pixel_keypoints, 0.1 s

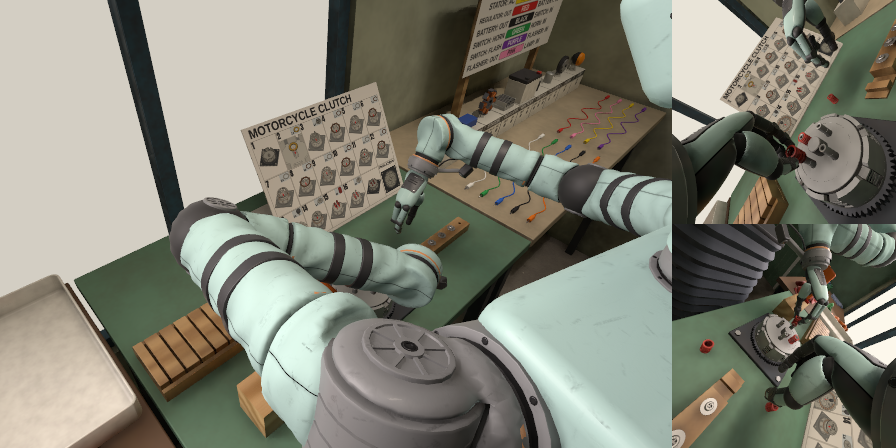R 146 2 923, -6 76 65, -65 46 -60, 15, tips 12 20 104, 13 59 105, 5 37 62. L 43 99 808, -25 59 77, 36 79 -49, 4, tips 12 -29 104, 20 -52 105, 5 -40 104. Base. Camera 709, 6 -76 -65

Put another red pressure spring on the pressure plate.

R576431500570495498563504502t500500500i500499500m500500500 L542527504523586505519573502t502492498i499508497m500500500 B500500500
